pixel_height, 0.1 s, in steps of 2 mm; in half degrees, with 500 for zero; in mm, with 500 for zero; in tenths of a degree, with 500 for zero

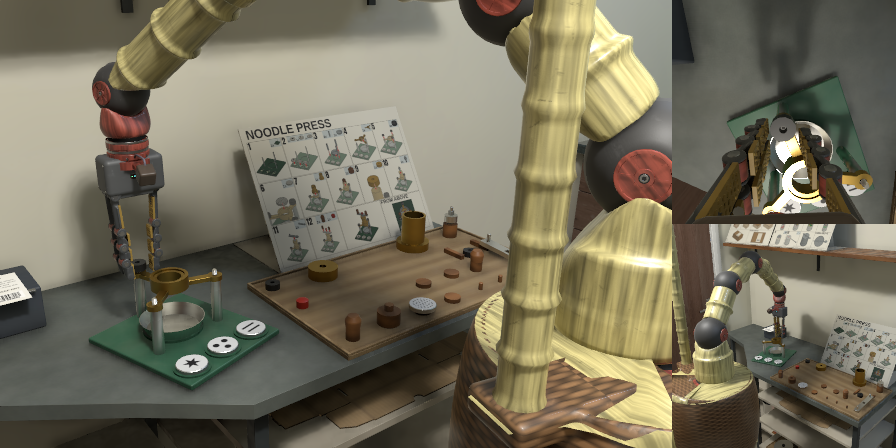R -315 452 1017, 1 100 -1, 81 0 58, 33. Base. Camera 1372, 0 35 94, 100 -1 0

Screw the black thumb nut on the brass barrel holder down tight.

R144262460
